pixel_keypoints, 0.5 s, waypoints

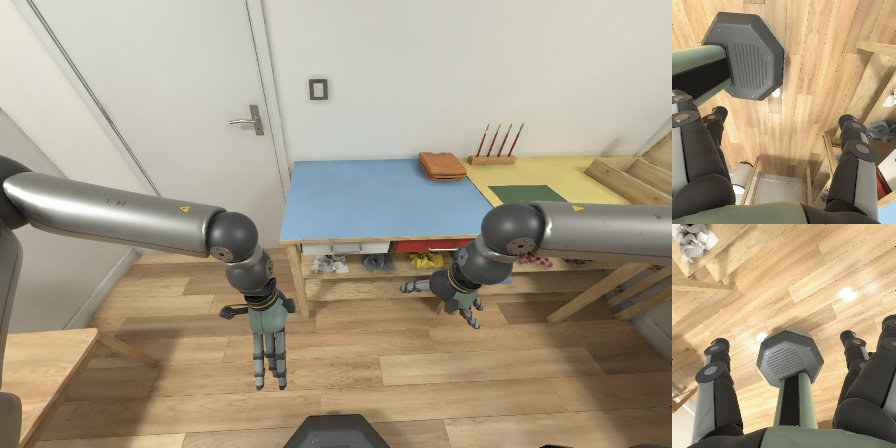R 251 195 572, 0 56 83, 92 33 -22, 126, tips 0 -76 145, 23 102 129, 0 74 146, -23 99 132. L -129 262 528, 9 79 60, -2 -61 80, 126, tips 0 76 144, 23 -100 131, 0 -74 147, -23 -102 129. Base. Camera 1409, 0 -73 -69

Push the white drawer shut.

done
